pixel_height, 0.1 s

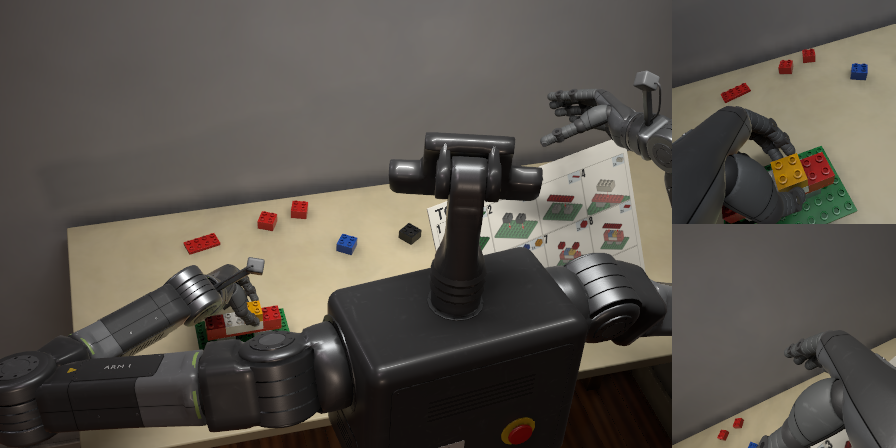R 370 914 1265, -87 43 24, 27 1 96, 96, tips 15 -12 123, 21 106 124, 4 106 125, -13 107 122, -28 104 102. L -111 1229 1134, 45 89 12, 24 1 -97, 33, tips 15 -22 124, 24 -70 125, 6 -70 125, -10 -43 56, -22 -42 51. Base. Camera 1297, 2 67 74, 100 -3 0

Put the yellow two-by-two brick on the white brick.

R551118384500500500500 L251294097500502500524t500512500i500487500m500487500r500502504l501502504 B500500500
